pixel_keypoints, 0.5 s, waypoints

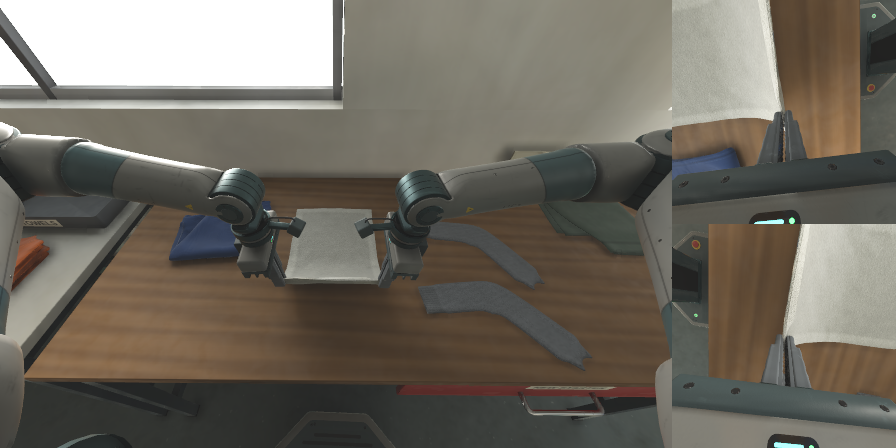R 113 133 583, -9 67 74, 1 -74 67, 4. L -132 130 586, 9 67 74, -1 74 -67, 4. Base. Head 2 46. Camera 1438, 0 -69 -72

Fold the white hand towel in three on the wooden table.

R562570474549623466547612461 L425567476439621467440610462 B500500500 E501500
